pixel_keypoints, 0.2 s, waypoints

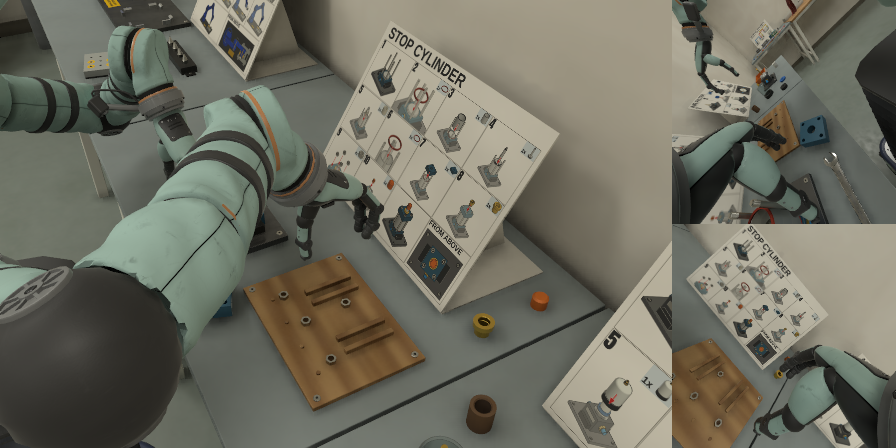R -1 17 715, 0 76 65, 85 -35 41, 63, tips 13 2 104, 20 77 106, 5 77 106. L -223 -50 935, 0 77 64, -67 -48 57, 80, tips 13 7 104, 20 -85 106, 5 -85 105. Camera 687, 0 -77 -64

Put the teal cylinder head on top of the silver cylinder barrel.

R523427443487584446553539451t500500500m500500500 L345376482344453490372509478t500500500i500500500m500500500
